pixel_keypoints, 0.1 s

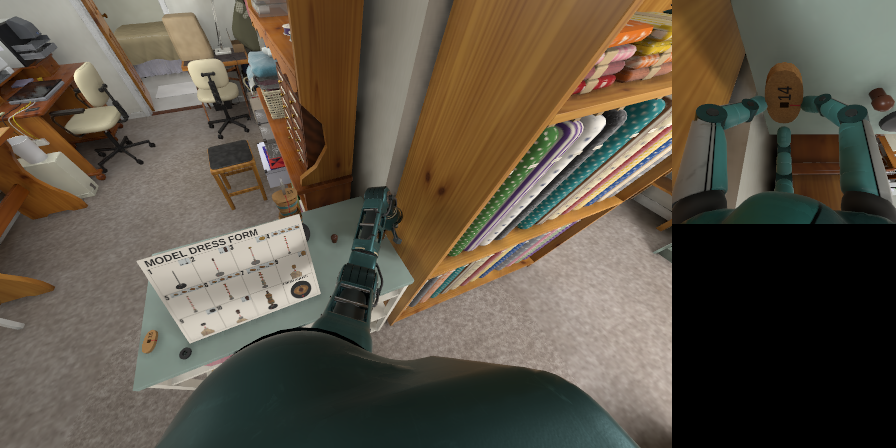R 157 4 873, -14 27 95, -97 -22 -8, 43, tips 0 -31 152, 27 15 152, -24 14 151. Base. Head -24 52. Camera 1543, 0 -61 -79

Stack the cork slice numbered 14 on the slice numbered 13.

R543473472538493473525491471t500503499i496498499m500500500
